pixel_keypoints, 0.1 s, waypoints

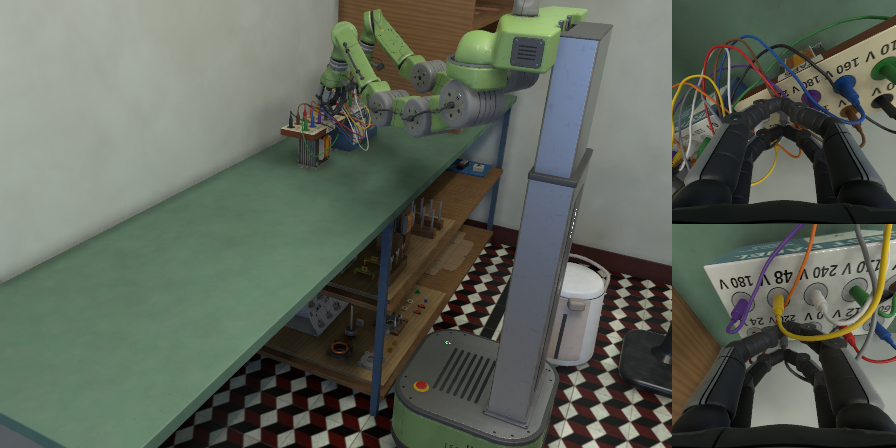R 60 -495 2270, -28 78 56, -54 35 -77, 0, tips 18 -1 146, 18 7 148, -18 4 146, -18 -6 146. L -22 -377 2026, -19 74 64, -84 22 -49, 0, tips 18 2 146, 18 -7 148, -18 -6 146, -18 5 146. Base. Camera 742, 3 -90 -44

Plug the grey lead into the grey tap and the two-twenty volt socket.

R525253501518297503513300499t500487500i500506499m500510500r500492500 L499278501489328499496326502t500512501i500493498m500492500r500509501 B500500500
